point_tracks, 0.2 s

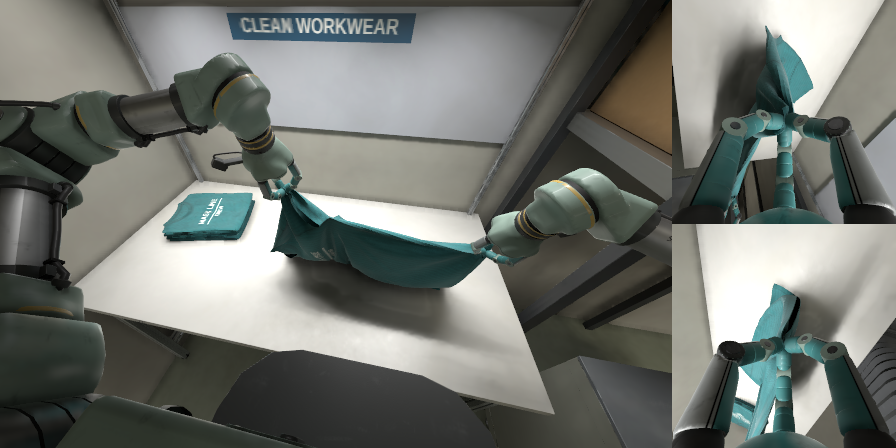R 362 64 539, 7 41 91, -47 82 -33, 2, tips 0 -9 143, 8 4 143, -7 4 143. L -124 -82 526, 7 41 91, -64 -68 35, 1, tips 0 9 143, 7 -4 142, -7 -3 142. Base. Camera 742, 0 -72 -70
0: (519.1, 231.0, 0.430)
1: (486.2, 245.8, 0.543)
2: (484.0, 253.5, 0.536)
3: (0.000, -0.009, 0.143)
4: (0.008, 0.004, 0.143)
5: (-0.007, 0.004, 0.143)
10: (263.9, 152.5, 0.417)
11: (279.6, 185.1, 0.530)
12: (284.7, 190.8, 0.522)
13: (0.000, 0.009, 0.143)
14: (0.007, -0.004, 0.142)
15: (-0.007, -0.003, 0.142)
base: (0.000, 0.000, 0.000)

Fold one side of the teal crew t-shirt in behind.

0: (513.0, 238.6, 0.445)
1: (483.4, 247.6, 0.561)
2: (478.8, 263.1, 0.547)
3: (0.000, 0.012, 0.128)
4: (-0.020, -0.012, 0.118)
5: (0.021, -0.012, 0.118)
10: (266.0, 162.8, 0.431)
11: (278.5, 189.6, 0.548)
12: (288.3, 200.8, 0.533)
13: (0.000, -0.012, 0.128)
14: (-0.019, 0.012, 0.118)
15: (0.020, 0.012, 0.118)
